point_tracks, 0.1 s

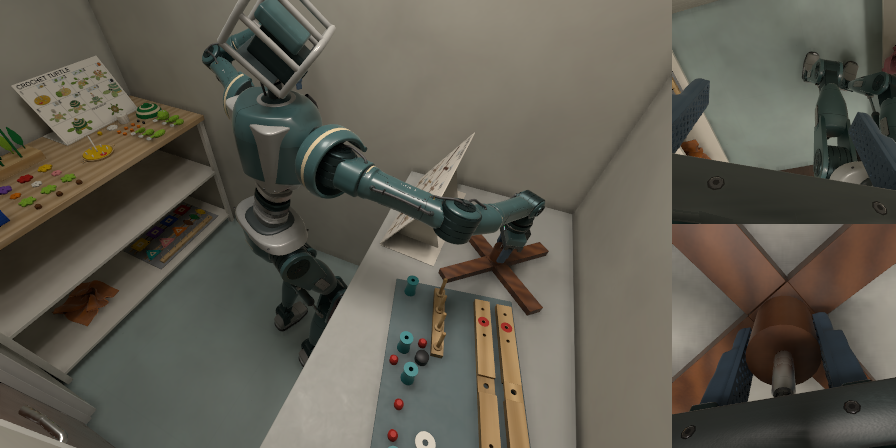R 517 90 1038, -1 69 72, 20 -71 68, 45. L -175 -552 1267, 1 70 72, 60 57 -56, 110. Base. Camera 865, 0 -70 -71
0: (514.4, 225.5, 0.952)
1: (500.5, 259.7, 1.016)
2: (497.5, 243.9, 1.060)
10: (286.0, 46.0, 1.181)
11: (298.7, 85.4, 1.231)
12: (280.9, 74.4, 1.304)
base: (0.000, 0.000, 0.000)

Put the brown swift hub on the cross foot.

0: (514.0, 226.2, 0.954)
1: (499.9, 259.2, 1.021)
2: (497.4, 245.4, 1.060)
